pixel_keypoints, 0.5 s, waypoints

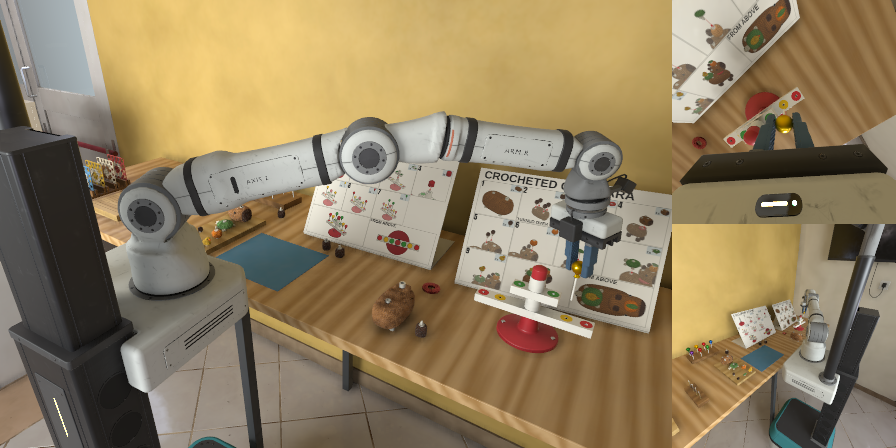R 462 81 862, 15 87 46, 43 37 -83, 24. Base. Camera 631, -1 -91 -43

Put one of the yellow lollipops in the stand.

R743500515733578502742585525 B500500500
